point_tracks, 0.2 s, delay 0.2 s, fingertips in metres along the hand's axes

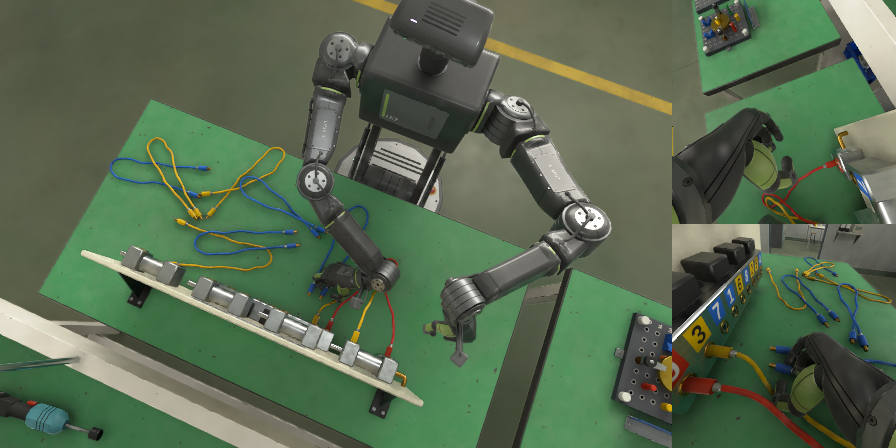R -27 199 1246, -29 61 74, -81 -57 15, 13, tips 17 27 106, 17 67 108, 6 44 75, -10 40 66, -22 39 60. L 231 254 993, -47 34 81, -87 -34 -36, 15, tips 17 -26 107, 17 -68 108, 7 -44 74, -10 -40 66, -21 -39 59. Base. Camera 2110, 0 -24 -97
0: (338.1, 270.4, 1.158)
1: (330.4, 295.8, 1.244)
2: (321.0, 288.9, 1.249)
3 thumb: (0.017, 0.027, 0.106)
4 index: (0.017, 0.067, 0.108)
5 middle: (0.006, 0.044, 0.075)
6 ring: (-0.010, 0.040, 0.066)
7 little: (-0.022, 0.039, 0.060)
10: (474.3, 326.5, 0.896)
11: (429.9, 332.1, 0.987)
12: (441.8, 335.9, 1.000)
13 thumb: (0.017, -0.026, 0.107)
14 index: (0.017, -0.068, 0.108)
15 middle: (0.007, -0.044, 0.074)
16 ring: (-0.010, -0.040, 0.066)
17 little: (-0.021, -0.039, 0.059)
base: (0.000, 0.000, 0.000)

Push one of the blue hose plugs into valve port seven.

0: (340.3, 271.5, 1.166)
1: (333.0, 296.9, 1.252)
2: (322.9, 289.5, 1.257)
3 thumb: (0.013, 0.024, 0.107)
5 middle: (0.006, 0.044, 0.074)
7 little: (-0.021, 0.039, 0.059)
10: (474.6, 326.3, 0.895)
11: (430.0, 331.9, 0.987)
12: (442.1, 335.8, 0.999)
15 middle: (0.007, -0.044, 0.073)
17 little: (-0.021, -0.039, 0.060)
